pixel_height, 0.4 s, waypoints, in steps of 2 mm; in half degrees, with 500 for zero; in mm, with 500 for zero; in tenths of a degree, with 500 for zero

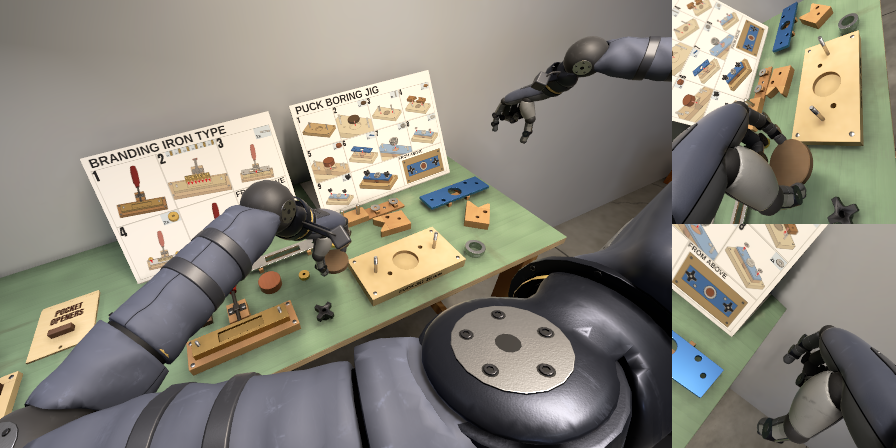R 415 422 785, 0 100 0, -52 0 86, 47, tips 15 5 124, 15 89 126, 6 44 74, -10 40 66, -22 39 60. L -45 459 415, 0 100 -1, -55 -1 -83, 32, tips 15 -16 124, 15 -80 125, 6 -45 62, -10 -42 56, -22 -42 51. Base. Camera 1454, -6 67 74, 100 9 0

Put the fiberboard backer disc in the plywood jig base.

R508131516500500500499t499500500i500500500m500500500r500500500l500500500 L389243487500516500485t501478496i502522496m500500500r499501501l501501501 B500500500
